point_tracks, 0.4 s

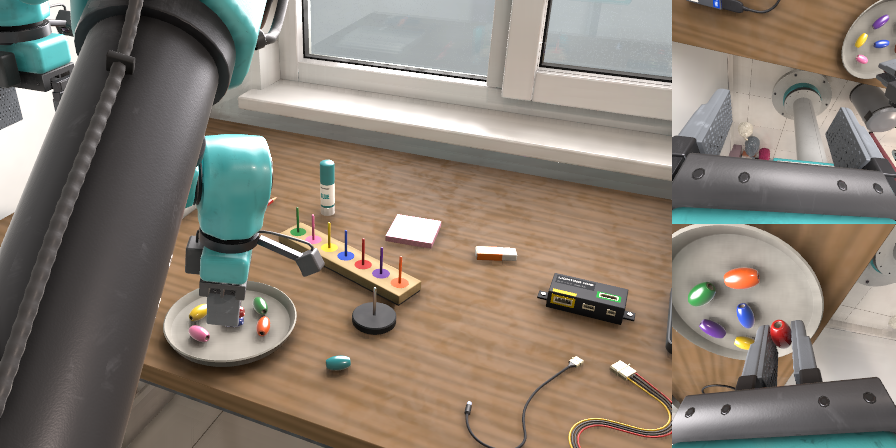R -139 106 861, -13 86 49, 2 50 -87, 17. L -360 -125 840, 1 87 50, 92 19 -34, 94. Camera 584, -1 -87 -50
0: (229.0, 224.9, 0.802)
1: (225.2, 299.0, 0.877)
2: (221.4, 317.1, 0.845)
10: (15.1, 19.7, 0.780)
11: (76.0, 126.4, 0.821)
12: (3.0, 113.7, 0.859)

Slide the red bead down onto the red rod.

0: (219.3, 192.6, 0.803)
1: (239.7, 268.9, 0.879)
2: (240.8, 284.2, 0.849)
